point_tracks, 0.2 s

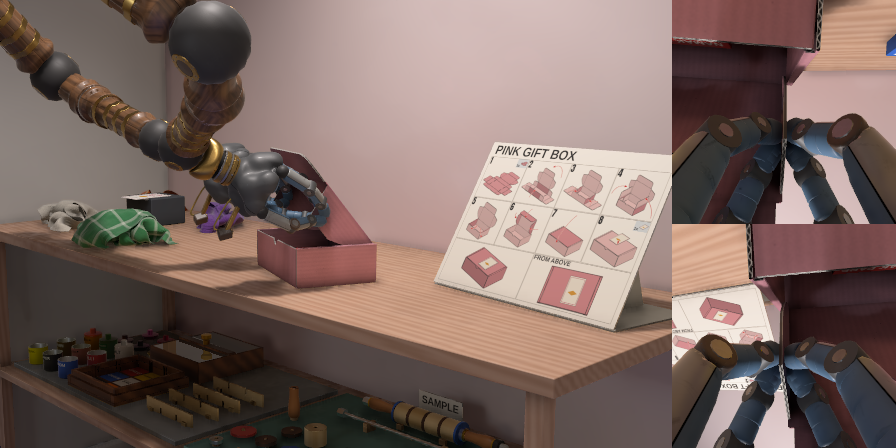R -32 -21 1701, 85 40 35, 11 -78 62, 8, tips 0 -15 178, 11 0 178, 2 13 178, -10 -1 178. L -113 -54 1906, 82 39 42, -57 60 56, 6, tips 0 13 179, 12 -1 178, 1 -13 179, -10 1 178. Base. Camera 373, 0 -99 -15
0: (261.3, 184.8, 1.660)
1: (316.8, 217.5, 1.693)
2: (318.7, 206.0, 1.710)
3: (0.000, -0.015, 0.178)
4: (0.011, 0.000, 0.178)
5: (0.002, 0.013, 0.178)
6: (-0.010, -0.001, 0.178)
10: (230.6, 173.2, 1.856)
11: (277.3, 200.7, 1.914)
12: (283.9, 193.1, 1.899)
13: (0.000, 0.013, 0.179)
14: (0.012, -0.001, 0.178)
15: (0.001, -0.013, 0.179)
16: (-0.010, 0.001, 0.178)
base: (0.000, 0.000, 0.000)

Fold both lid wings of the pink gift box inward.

0: (256.0, 201.3, 1.653)
1: (314.9, 224.3, 1.693)
2: (314.7, 216.1, 1.706)
3: (0.000, -0.005, 0.174)
4: (-0.003, 0.000, 0.170)
5: (0.003, 0.001, 0.171)
6: (0.005, 0.002, 0.169)
10: (224.0, 188.2, 1.863)
11: (275.3, 207.9, 1.915)
12: (279.4, 202.3, 1.902)
13: (0.000, 0.002, 0.173)
14: (0.000, 0.002, 0.171)
15: (-0.003, 0.001, 0.170)
16: (0.006, -0.001, 0.168)
